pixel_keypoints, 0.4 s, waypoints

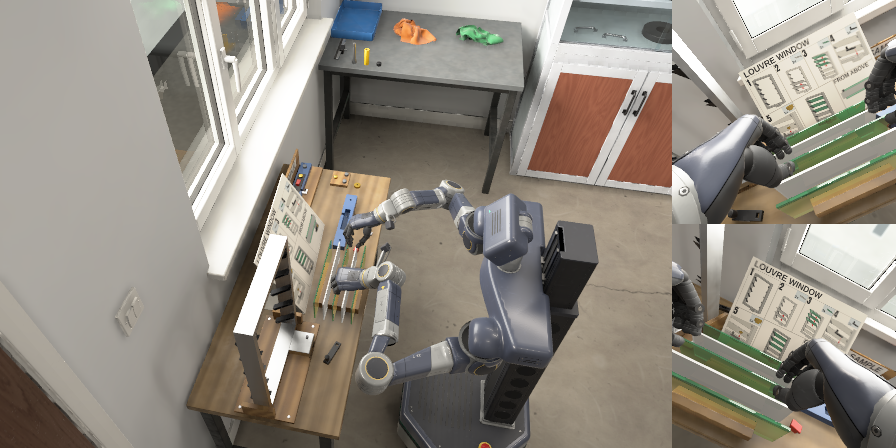R 65 70 1888, -22 80 56, -97 -26 0, 10, tips 15 34 125, 21 59 125, 4 60 125, -12 60 122, -28 62 109. L 30 194 1775, -12 42 90, 96 27 0, 10, tips 15 -34 124, 21 -59 125, 4 -59 125, -12 -60 122, -28 -62 109. Base. Camera 1617, -1 -67 -74

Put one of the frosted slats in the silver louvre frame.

R526504523523546522511542522t500500500i500500500m500500500r500500500l500501500 L513585525511603524505601524t500500500i500500500m500499500r500500500
